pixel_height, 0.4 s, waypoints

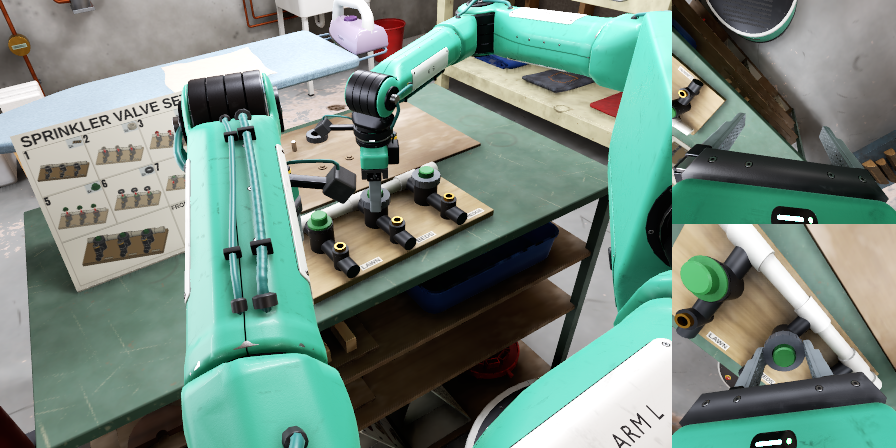R 30 548 800, -1 100 1, 4 0 100, 56. L -105 389 400, 0 100 0, -37 0 -93, 110. Base. Camera 629, -5 61 79, 100 8 0

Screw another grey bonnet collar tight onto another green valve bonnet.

R374195080499597500491 L271287240500500500500 B500500500
